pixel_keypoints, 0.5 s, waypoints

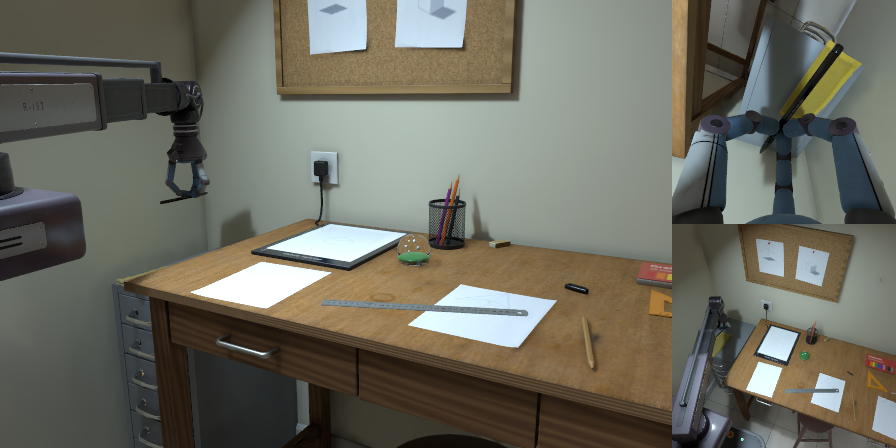R -359 -67 1504, 2 97 23, -79 -12 61, 4, tips 0 -15 132, 7 4 133, -7 4 133. Camera 1112, -2 -97 -23

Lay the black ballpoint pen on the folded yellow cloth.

R324384548329454549326453546t500502499i495497496m505497497
